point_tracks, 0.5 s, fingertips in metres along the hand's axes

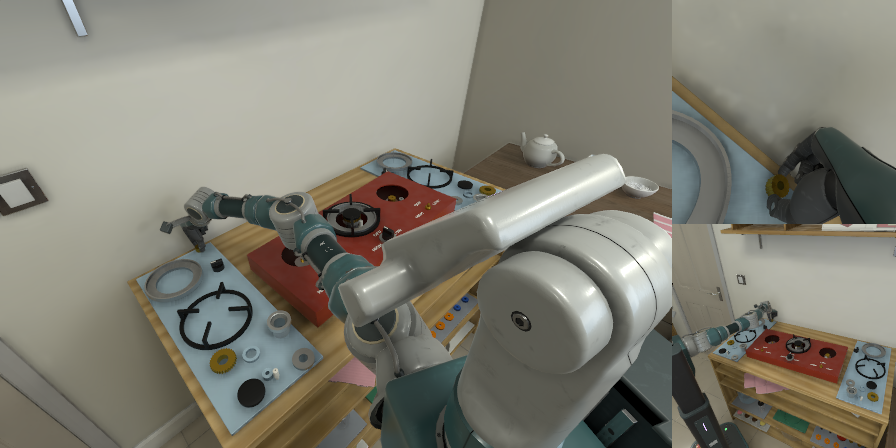R -431 68 1053, 4 78 62, -74 -39 54, 12, tips 15 28 124, 15 65 126, 6 44 74, -10 41 66, -21 40 59. Base. Camera 1558, -4 -79 -61
0: (185.5, 213.8, 0.979)
1: (200.1, 246.8, 1.044)
2: (194.8, 242.4, 1.062)
3 thumb: (0.015, 0.028, 0.124)
4 index: (0.015, 0.065, 0.126)
5 middle: (0.006, 0.044, 0.074)
6 ring: (-0.010, 0.041, 0.066)
7 little: (-0.021, 0.040, 0.059)
base: (0.000, 0.000, 0.000)

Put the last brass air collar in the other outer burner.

0: (184.3, 211.7, 0.973)
1: (198.1, 244.1, 1.042)
2: (194.8, 241.4, 1.053)
3 thumb: (0.017, 0.045, 0.119)
4 index: (0.018, 0.047, 0.120)
5 middle: (0.006, 0.044, 0.069)
6 ring: (-0.010, 0.041, 0.061)
7 little: (-0.020, 0.041, 0.055)
